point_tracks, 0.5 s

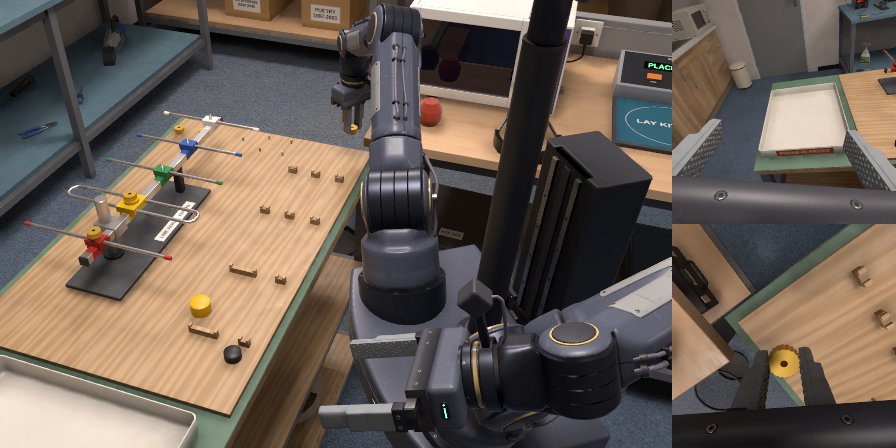R 43 -250 1705, -1 79 62, -75 41 -53, 26. L 13 160 684, -94 12 33, 27 -36 89, 110. Base. Camera 972, 1 -78 -62
0: (353.0, 82.2, 1.631)
1: (358.2, 122.3, 1.717)
2: (345.1, 128.2, 1.693)
10: (465.0, 374.0, 0.644)
11: (362.4, 345.9, 0.742)
12: (330.5, 419.2, 0.626)
base: (0.000, 0.000, 0.000)

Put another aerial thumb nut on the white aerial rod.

0: (352.7, 82.1, 1.629)
1: (354.4, 123.9, 1.708)
2: (348.6, 126.5, 1.698)
10: (464.3, 376.3, 0.643)
11: (361.6, 347.9, 0.740)
12: (329.5, 421.8, 0.624)
base: (-0.018, -0.019, 0.034)
